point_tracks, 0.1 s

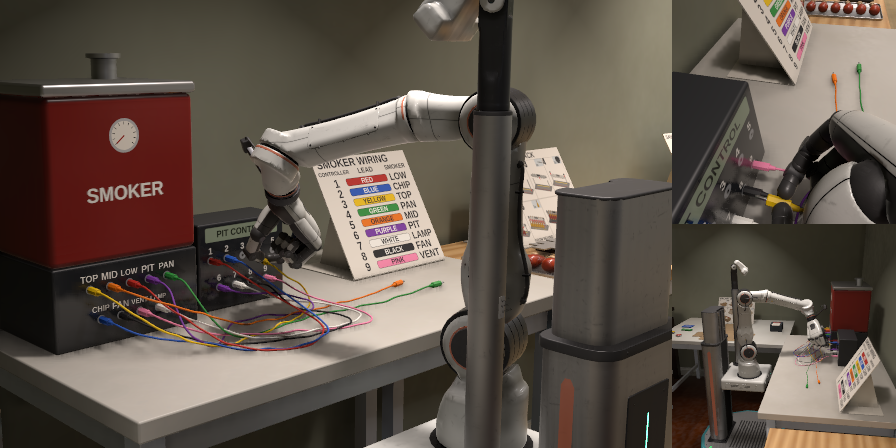R -146 80 1882, -52 76 39, 73 15 67, 0, tips 24 52 155, 27 78 157, 9 64 89, -15 61 80, -31 60 72. Base. Camera 522, 0 -98 -18
0: (291.7, 216.9, 1.835)
1: (257.9, 262.2, 1.876)
2: (265.7, 263.4, 1.889)
3: (0.024, 0.052, 0.155)
4: (0.027, 0.078, 0.157)
5: (0.009, 0.064, 0.089)
6: (-0.015, 0.061, 0.080)
7: (-0.031, 0.060, 0.072)
base: (0.000, 0.000, 0.000)

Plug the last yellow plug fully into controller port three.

0: (291.2, 218.3, 1.839)
1: (257.2, 263.3, 1.880)
2: (265.0, 264.5, 1.893)
3: (0.025, 0.060, 0.151)
4: (0.028, 0.070, 0.153)
6: (-0.015, 0.061, 0.079)
7: (-0.030, 0.060, 0.072)
